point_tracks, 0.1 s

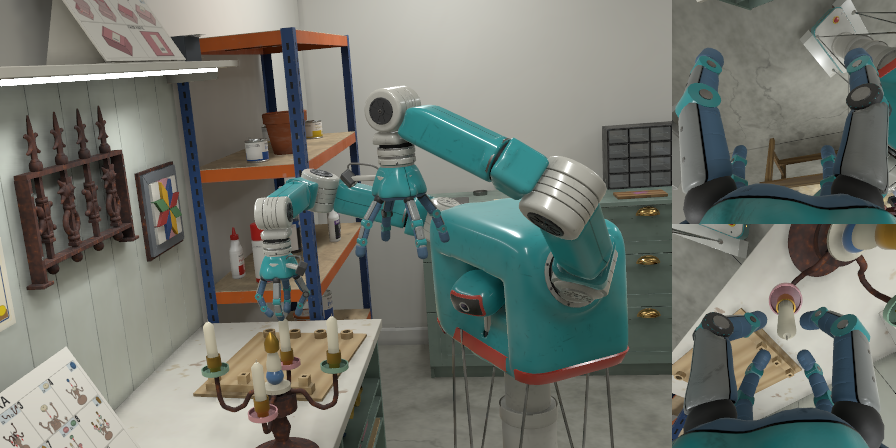R -112 187 1642, 9 98 17, -99 6 15, 46, tips 0 -30 123, 29 0 123, 0 29 123, -29 0 123. L 107 30 1228, 9 98 20, -32 -16 93, 126, tips 0 73 123, 73 0 123, 0 -73 123, -73 0 123. Base. Camera 774, -9 -98 -20
0: (277.2, 255.6, 1.621)
1: (297.9, 309.6, 1.637)
2: (267.8, 310.9, 1.647)
3: (0.000, -0.030, 0.123)
4: (0.029, 0.000, 0.123)
5: (0.000, 0.029, 0.123)
6: (-0.029, 0.000, 0.123)
10: (396.5, 167.7, 1.204)
11: (384.7, 233.9, 1.296)
12: (421.6, 250.9, 1.160)
13: (0.000, 0.073, 0.123)
14: (0.073, 0.000, 0.123)
15: (0.000, -0.073, 0.123)
16: (-0.073, 0.000, 0.123)
base: (0.000, 0.000, 0.000)

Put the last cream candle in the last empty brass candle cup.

0: (289.4, 235.9, 1.632)
1: (310.3, 289.7, 1.647)
2: (279.1, 291.1, 1.658)
3: (0.000, -0.031, 0.123)
4: (0.030, 0.000, 0.123)
5: (0.000, 0.031, 0.123)
6: (-0.031, 0.000, 0.123)
10: (396.8, 167.6, 1.204)
11: (384.8, 233.8, 1.296)
12: (421.7, 250.7, 1.160)
